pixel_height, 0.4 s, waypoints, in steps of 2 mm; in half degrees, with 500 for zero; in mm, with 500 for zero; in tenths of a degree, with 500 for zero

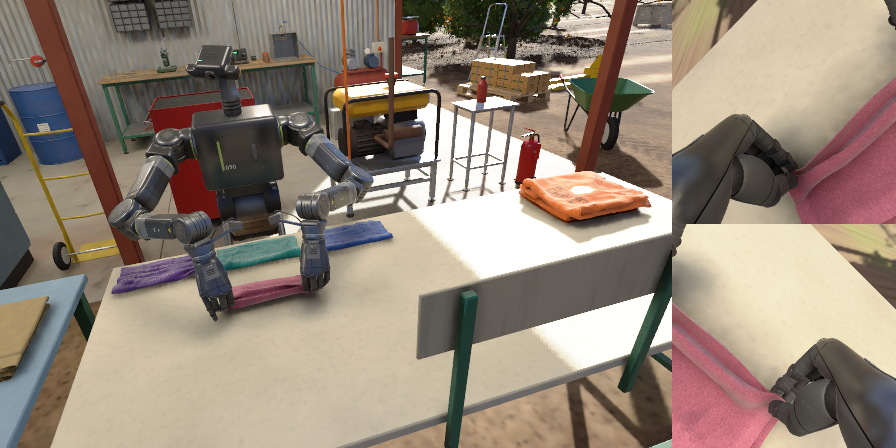R -328 677 835, -2 97 24, 45 23 -86, 1, tips 16 33 124, 21 49 125, 3 49 126, -12 47 122, -28 88 110. L -118 676 891, -10 97 22, -5 -23 97, 0, tips 15 -37 124, 22 -52 126, 2 -50 126, -13 -47 122, -27 -48 110. Base. Camera 1516, -3 48 88, 100 6 0

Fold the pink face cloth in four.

R228309413503500502499t506543476i496474486m502486492r500501500l500501500 L310292414503500501500t507457474i496528485m504512493r500500500 B500500500
